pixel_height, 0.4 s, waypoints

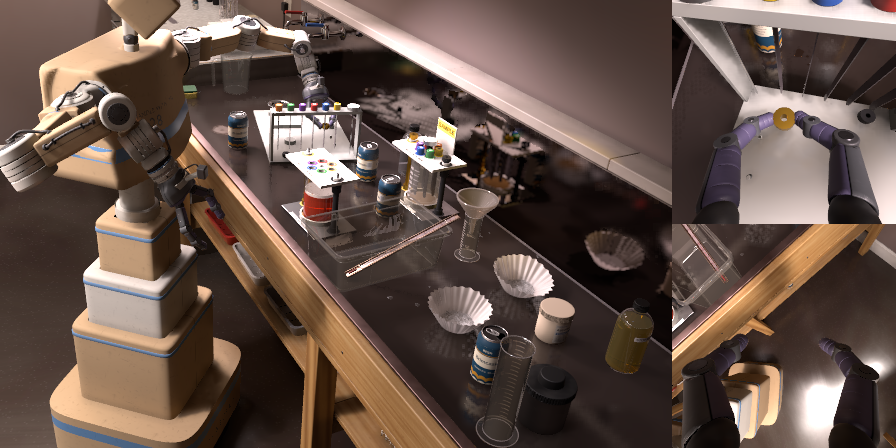R -211 810 1341, 57 82 2, -23 18 -96, 84, tips 0 -51 146, 0 50 146. L 28 960 2308, 33 69 -65, -89 1 -45, 19, tips 0 18 145, 0 -17 145. Base. Camera 1059, 3 50 86, 100 -7 0

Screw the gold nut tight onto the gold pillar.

R209227250500500500501t500500500i500500500 L327084238483485493485t500479490i500529486 B500500500
